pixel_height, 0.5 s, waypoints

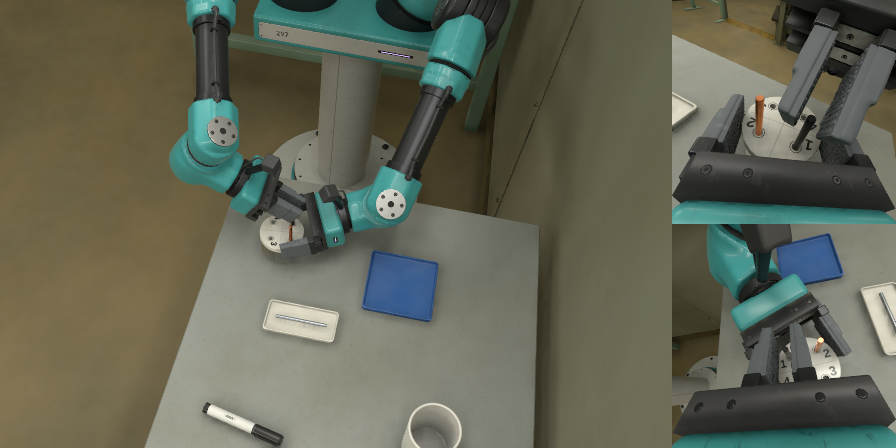R -17 1012 756, 85 50 -17, -20 0 -98, 16. L -33 1057 740, -96 18 -21, -22 0 98, 79. Camera 1111, 5 81 58, 100 -6 0

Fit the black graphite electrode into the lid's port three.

R292207099500501499484 L282229054500500500494
